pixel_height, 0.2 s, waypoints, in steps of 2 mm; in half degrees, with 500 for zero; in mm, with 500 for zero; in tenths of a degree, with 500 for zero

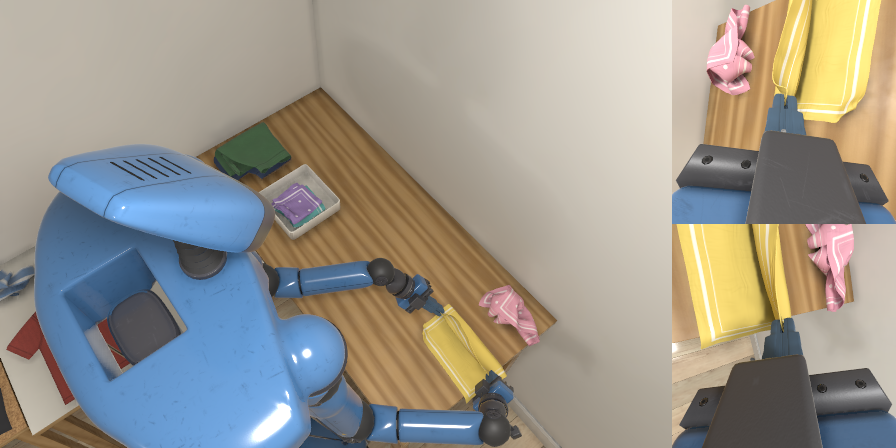R 341 1506 435, 21 67 71, 64 -64 42, 2. L 217 1506 631, 73 64 -23, -67 61 -43, 2. Base. Camera 2378, -4 85 52, 100 5 0

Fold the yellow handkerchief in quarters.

R487381431501500498498 L434312432500500500503 B500500500
